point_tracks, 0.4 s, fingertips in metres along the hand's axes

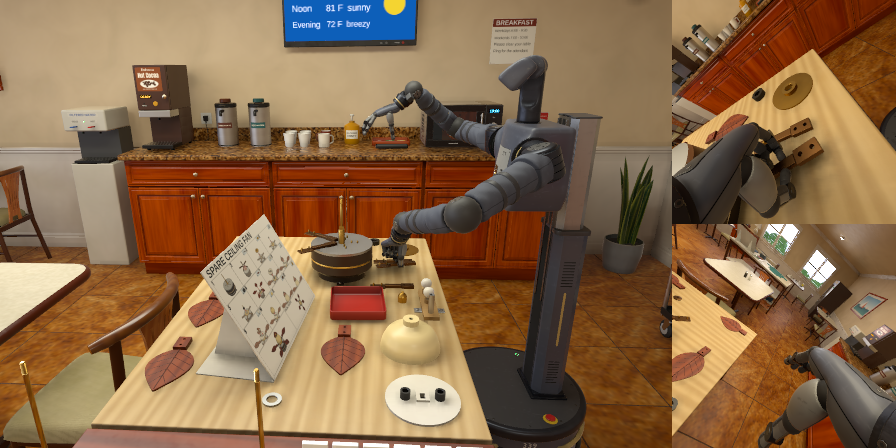R 177 -367 1913, -16 93 32, -99 -17 1, 96, tips 15 -12 123, 21 106 124, 4 106 125, -13 107 122, -28 104 102. L 216 148 1640, 1 95 32, 18 31 -93, 4, tips 18 -33 107, 19 -59 109, 7 -44 66, -10 -41 58, -21 -40 53. Base. Camera 1437, -1 -95 -32
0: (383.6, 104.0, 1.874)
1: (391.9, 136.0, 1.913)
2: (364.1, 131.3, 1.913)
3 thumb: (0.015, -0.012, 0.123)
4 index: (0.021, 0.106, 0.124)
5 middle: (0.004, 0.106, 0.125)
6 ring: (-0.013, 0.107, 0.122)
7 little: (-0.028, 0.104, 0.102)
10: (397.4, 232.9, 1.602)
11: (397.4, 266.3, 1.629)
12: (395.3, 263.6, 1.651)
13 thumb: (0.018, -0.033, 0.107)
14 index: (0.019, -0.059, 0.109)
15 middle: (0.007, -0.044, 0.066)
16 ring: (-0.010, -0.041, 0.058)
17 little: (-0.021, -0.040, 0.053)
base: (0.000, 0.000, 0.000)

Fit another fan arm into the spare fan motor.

0: (383.8, 104.0, 1.874)
1: (392.1, 136.1, 1.913)
2: (364.3, 131.3, 1.913)
10: (397.3, 210.4, 1.566)
11: (398.2, 244.6, 1.596)
12: (394.4, 242.9, 1.612)
13 thumb: (0.018, -0.038, 0.104)
14 index: (0.019, -0.051, 0.105)
15 middle: (0.007, -0.044, 0.064)
16 ring: (-0.010, -0.041, 0.057)
17 little: (-0.021, -0.041, 0.052)
